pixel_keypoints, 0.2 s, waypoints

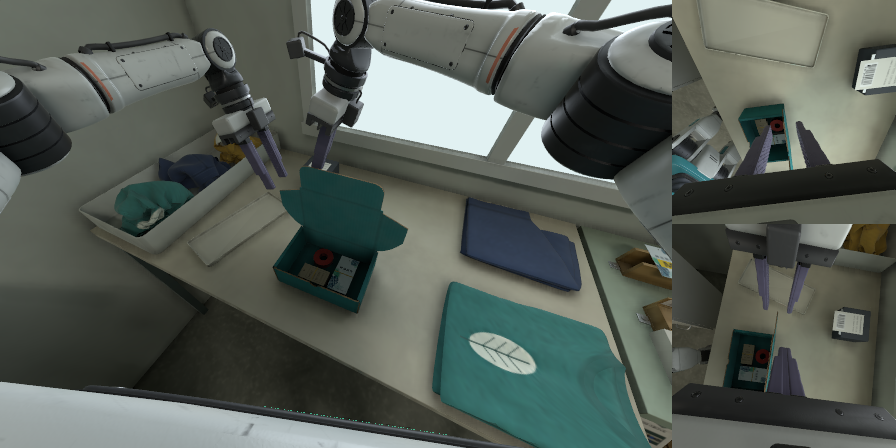R -40 -138 508, -29 54 79, 40 -69 61, 0. L -152 -115 563, 27 74 62, 39 -67 63, 45. Base. Head 7 49. Camera 574, 0 -66 -75

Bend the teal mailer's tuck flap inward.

L421376529 B500500500 E500499
